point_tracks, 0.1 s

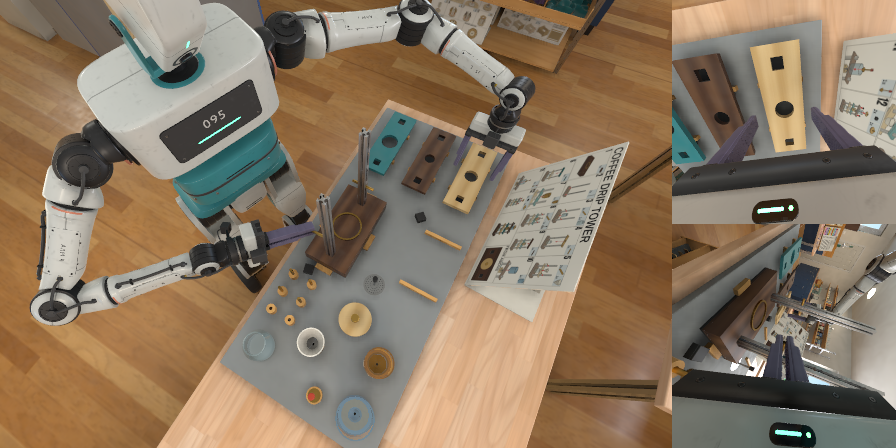R -70 13 889, 92 -27 30, 8 -60 -79, 6. L 410 -165 1022, -3 52 85, 87 44 -24, 100. Base. Camera 970, -5 -40 -91
0: (261.9, 241.3, 0.853)
1: (307.7, 230.9, 0.899)
2: (307.9, 224.9, 0.878)
10: (491.2, 136.9, 0.920)
11: (494.0, 175.1, 1.008)
12: (455.0, 158.8, 1.037)
base: (0.000, 0.000, 0.000)

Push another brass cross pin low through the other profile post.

0: (263.7, 242.3, 0.852)
1: (309.4, 231.1, 0.895)
2: (309.6, 226.5, 0.879)
10: (491.2, 137.0, 0.921)
11: (493.9, 175.3, 1.008)
12: (455.0, 158.9, 1.037)
